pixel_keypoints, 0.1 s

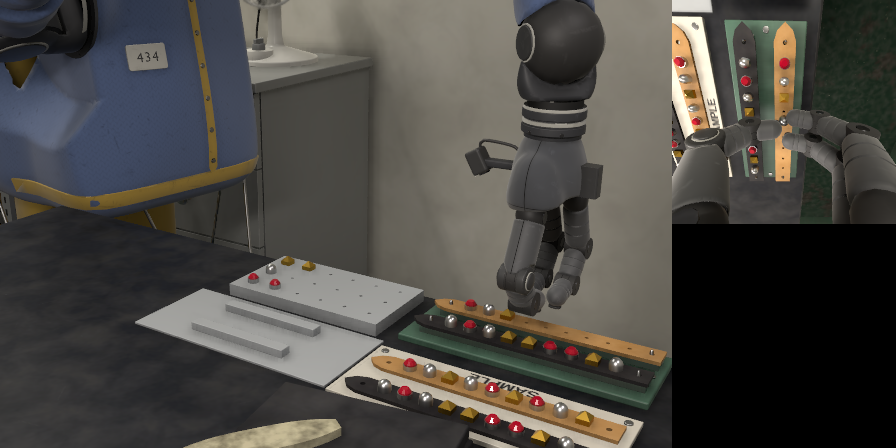R 207 81 846, 1 95 32, 59 -26 76, 2, tips 0 -14 159, 15 12 161, -15 9 159. Base. Camera 396, 0 -95 -32

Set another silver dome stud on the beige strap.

R707454502695626504701617500t500502499i500497499m500500500 B500500500
